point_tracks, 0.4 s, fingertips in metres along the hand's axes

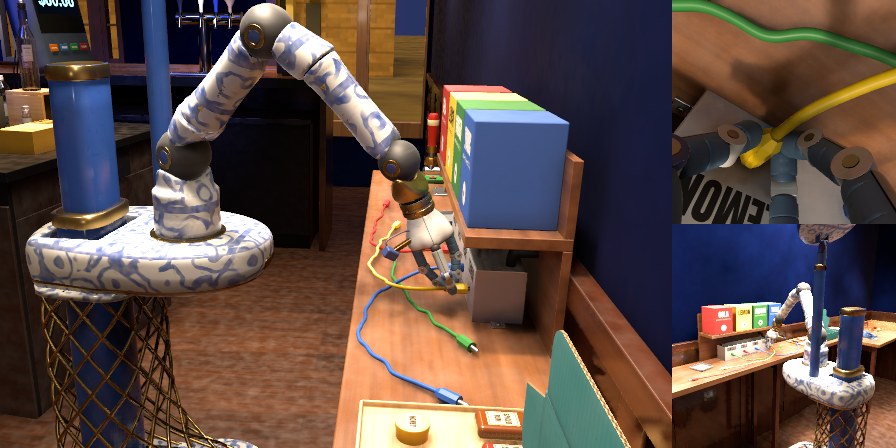R 211 110 1209, 40 88 27, -1 -29 96, 7, tips 0 -24 145, 5 2 147, -5 3 147. Base. Camera 503, 1 -96 -29
0: (424.9, 225.6, 1.176)
1: (449.5, 284.8, 1.196)
2: (446.8, 279.3, 1.222)
3 thumb: (0.000, -0.024, 0.145)
4 index: (0.005, 0.002, 0.147)
5 middle: (-0.005, 0.003, 0.147)
base: (0.000, 0.000, 0.000)

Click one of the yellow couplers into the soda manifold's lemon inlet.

0: (432.8, 225.9, 1.175)
1: (459.4, 288.2, 1.179)
2: (453.0, 276.5, 1.236)
3 thumb: (0.000, 0.004, 0.129)
4 index: (-0.033, -0.019, 0.106)
5 middle: (0.034, -0.020, 0.105)
